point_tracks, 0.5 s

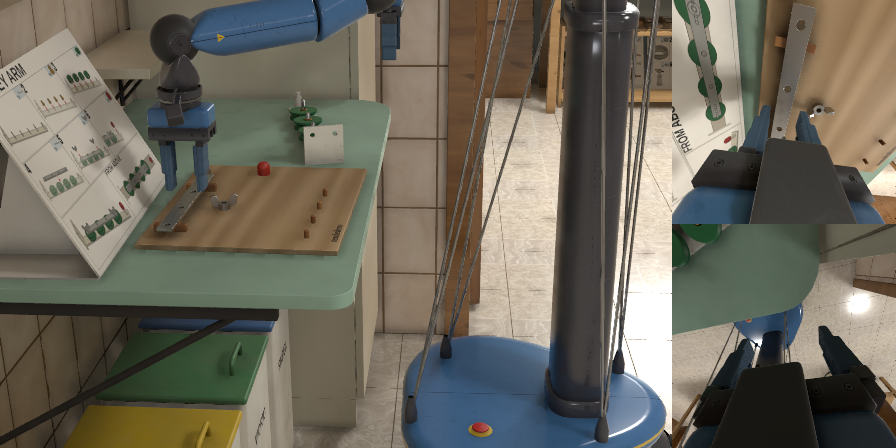R 113 -360 2194, 3 93 36, 13 -36 92, 94. L -234 -66 1674, 2 93 36, 99 3 -14, 39. Base. Camera 597, -2 -93 -36
0: (389.7, -11.7, 2.150)
1: (387.9, 53.5, 2.141)
2: (392.5, 41.8, 2.246)
10: (179.7, 106.1, 1.630)
11: (203.9, 181.0, 1.669)
12: (167.4, 180.1, 1.678)
base: (0.000, 0.000, 0.000)

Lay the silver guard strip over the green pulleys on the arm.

0: (389.5, -11.6, 2.150)
1: (387.7, 53.6, 2.141)
2: (392.2, 41.8, 2.246)
10: (179.7, 120.3, 1.636)
11: (196.2, 194.5, 1.677)
12: (175.2, 193.9, 1.682)
